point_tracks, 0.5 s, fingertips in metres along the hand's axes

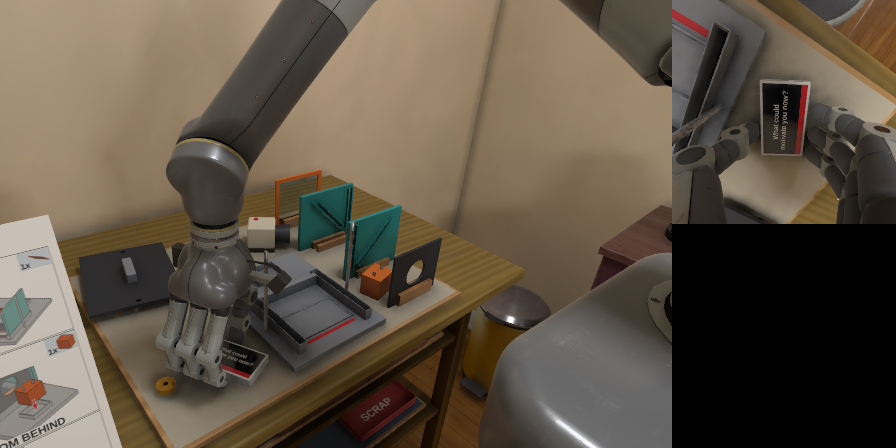R -165 177 666, -7 90 44, -37 38 -85, 59, tips 0 -43 176, 30 39 178, 0 40 178, -30 40 178. Base. Camera 504, 7 -89 -45
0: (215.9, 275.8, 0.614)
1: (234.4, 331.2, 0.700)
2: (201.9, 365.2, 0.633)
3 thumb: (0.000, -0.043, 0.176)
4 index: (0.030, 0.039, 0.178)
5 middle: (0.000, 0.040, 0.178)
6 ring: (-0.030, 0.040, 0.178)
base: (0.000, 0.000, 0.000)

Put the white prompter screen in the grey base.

0: (216.0, 276.0, 0.614)
1: (230.3, 335.8, 0.690)
2: (206.9, 360.2, 0.642)
3 thumb: (0.000, -0.029, 0.173)
4 index: (0.030, 0.030, 0.177)
5 middle: (0.000, 0.030, 0.177)
6 ring: (-0.030, 0.030, 0.177)
